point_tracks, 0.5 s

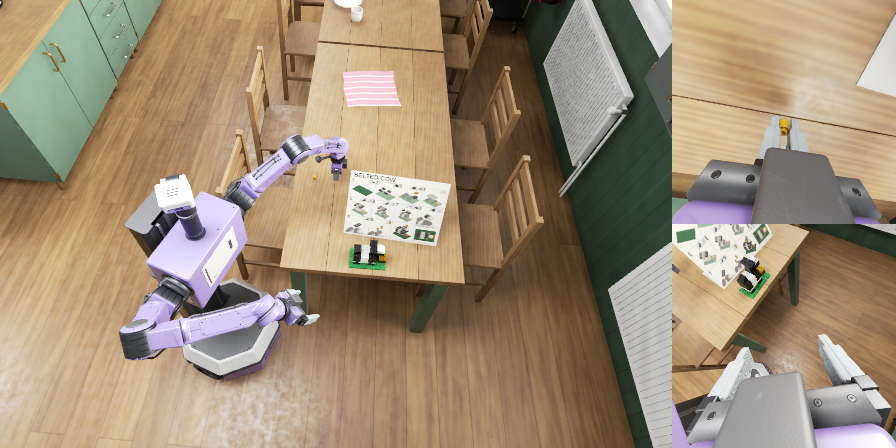R -101 267 1422, 48 10 87, 61 68 -41, 94. L 2 -230 2099, -4 54 84, -6 84 -55, 14. Base. Camera 2431, 4 -55 -84
0: (282.5, 307.6, 1.317)
1: (294.0, 291.9, 1.445)
2: (314.4, 318.3, 1.398)
10: (336.3, 158.6, 1.998)
11: (335.1, 178.1, 2.089)
12: (335.6, 172.5, 2.108)
base: (0.000, 0.000, 0.000)

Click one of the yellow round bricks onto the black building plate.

0: (282.4, 307.9, 1.316)
1: (294.0, 292.3, 1.444)
2: (314.3, 318.7, 1.397)
10: (327.7, 172.7, 1.881)
11: (326.8, 191.3, 1.976)
12: (327.2, 187.8, 1.987)
